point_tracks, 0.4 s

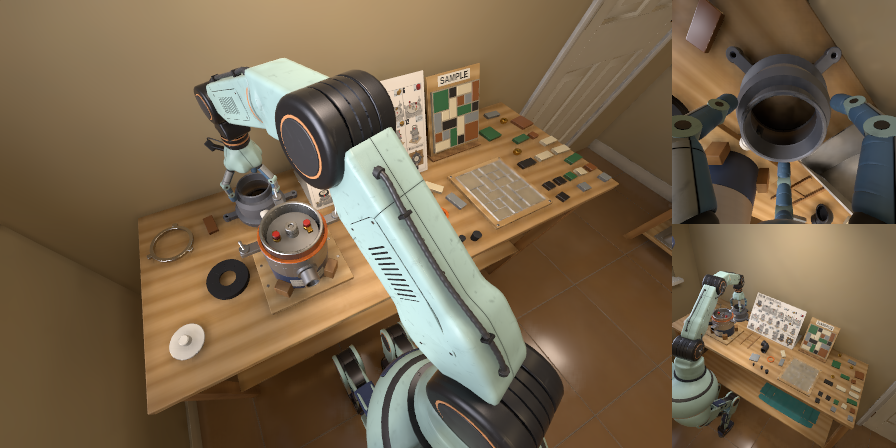R -229 -107 716, -1 55 84, 76 -54 37, 112, tips 0 -64 147, 56 32 146, -55 32 146. Base. Camera 637, 0 -55 -83
0: (240.3, 150.9, 0.616)
1: (231.8, 196.5, 0.692)
2: (273.0, 173.4, 0.740)
3: (0.000, -0.064, 0.147)
4: (0.056, 0.032, 0.146)
5: (-0.055, 0.032, 0.146)
base: (0.000, 0.000, 0.000)

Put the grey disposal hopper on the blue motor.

0: (240.2, 151.0, 0.616)
1: (233.7, 195.5, 0.694)
2: (271.3, 174.5, 0.738)
3: (0.000, -0.058, 0.147)
4: (0.051, 0.029, 0.146)
5: (-0.050, 0.029, 0.146)
